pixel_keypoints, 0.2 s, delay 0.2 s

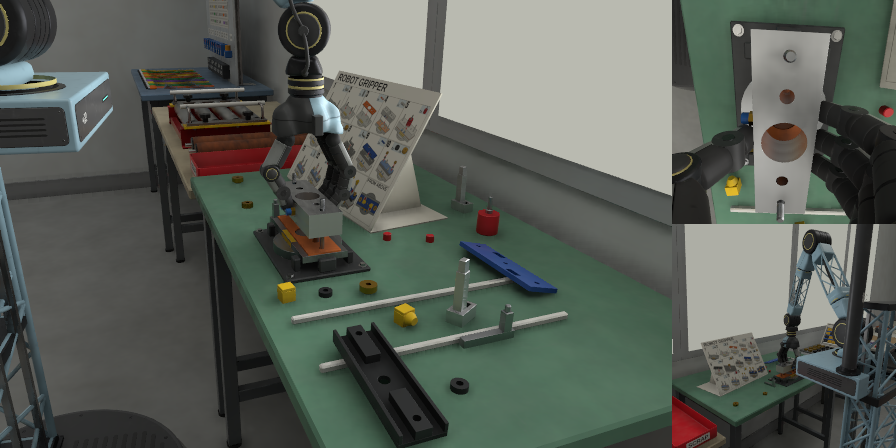R -50 -49 993, -1 93 36, 93 -12 33, 52, tips 0 -38 175, 30 37 178, 0 37 178, -30 37 178. Base. Camera 423, 1 -93 -36

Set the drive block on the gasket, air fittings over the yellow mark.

R470377509455479511486473506t500524492i500486497m500485497r500485497 B500500500
